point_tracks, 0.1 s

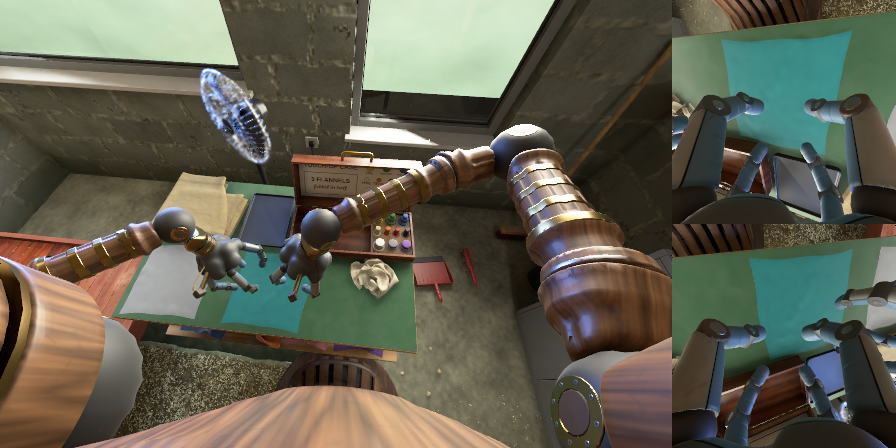R -111 142 762, -29 47 84, -48 -83 30, 76, tips 0 -48 179, 47 0 179, 0 48 179, -47 0 178. L -275 158 807, 31 55 78, -76 64 -14, 84, tips 0 52 179, 52 0 179, 0 -52 179, -52 0 179. Camera 1707, 0 -53 -85
0: (304.9, 256.8, 0.661)
1: (304.5, 286.0, 0.748)
2: (290.2, 257.3, 0.776)
3: (0.000, -0.048, 0.179)
4: (0.047, 0.000, 0.179)
5: (0.000, 0.048, 0.179)
6: (-0.047, 0.000, 0.178)
10: (221.0, 256.5, 0.714)
11: (232.7, 284.9, 0.799)
12: (259.7, 262.7, 0.814)
13: (0.000, 0.052, 0.179)
14: (0.052, 0.000, 0.179)
15: (0.000, -0.052, 0.179)
16: (-0.052, 0.000, 0.179)

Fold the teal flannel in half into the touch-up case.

0: (301.9, 261.4, 0.681)
1: (303.0, 290.2, 0.767)
2: (285.4, 261.6, 0.793)
3: (0.000, -0.051, 0.179)
4: (0.051, 0.000, 0.179)
5: (0.000, 0.051, 0.179)
6: (-0.051, 0.000, 0.178)
10: (221.6, 259.0, 0.724)
11: (232.9, 286.9, 0.810)
12: (259.7, 264.8, 0.825)
13: (0.000, 0.051, 0.179)
